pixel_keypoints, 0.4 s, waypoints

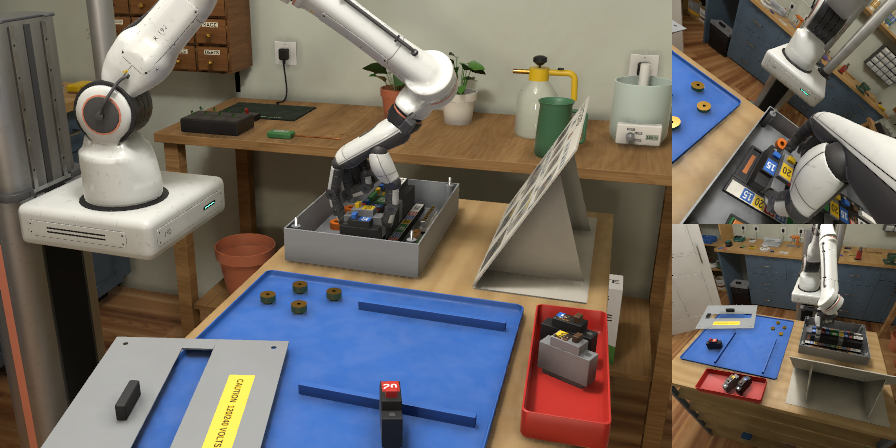R 55 -15 1485, 7 93 35, -94 -6 35, 45, tips 22 22 177, 21 112 178, 9 64 89, -14 61 79, -31 59 72. Base. Camera 599, -2 -93 -36

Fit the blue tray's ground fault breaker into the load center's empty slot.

R522402502539492504514491500t502535493i504465493m500499500r500500500l501500500 B500500500
